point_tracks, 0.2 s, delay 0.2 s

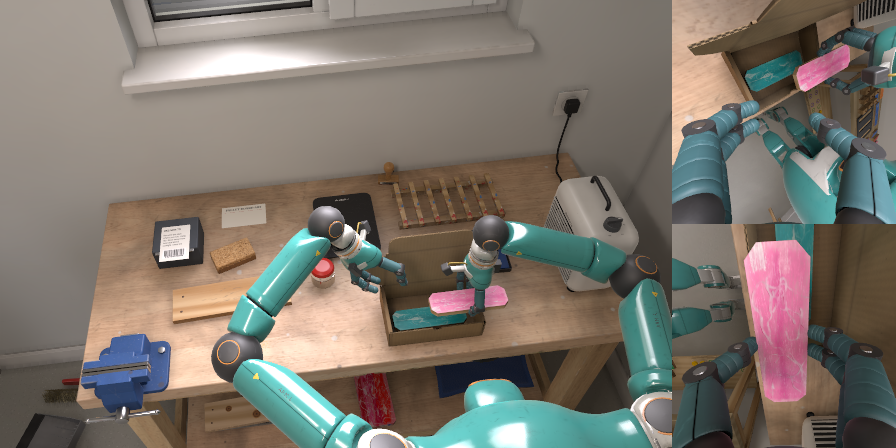R 308 170 1396, -2 65 76, -11 -76 64, 51, tips 0 -36 145, 12 32 147, -12 32 146. L 113 128 1317, 56 54 62, 79 -15 -59, 55, tips 0 37 145, 12 -35 147, -12 -36 147. Base. Camera 2194, -4 -64 -77
0: (478.4, 265.8, 1.304)
1: (471.9, 309.6, 1.373)
2: (464.0, 284.0, 1.418)
3: (0.000, -0.036, 0.145)
4: (0.012, 0.032, 0.147)
5: (-0.012, 0.032, 0.146)
10: (357.0, 253.4, 1.242)
11: (401.4, 279.9, 1.295)
12: (372.5, 282.9, 1.339)
13: (0.000, 0.037, 0.145)
14: (0.012, -0.035, 0.147)
15: (-0.012, -0.036, 0.147)
base: (0.000, 0.000, 0.000)

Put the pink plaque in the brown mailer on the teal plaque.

0: (444.8, 267.7, 1.312)
1: (439.0, 308.2, 1.386)
2: (433.7, 288.2, 1.421)
3: (0.000, -0.023, 0.142)
4: (0.012, 0.022, 0.145)
5: (-0.012, 0.022, 0.144)
10: (339.3, 247.2, 1.243)
11: (386.8, 252.4, 1.313)
12: (363.0, 273.4, 1.339)
13: (0.000, 0.036, 0.145)
15: (-0.012, -0.035, 0.147)
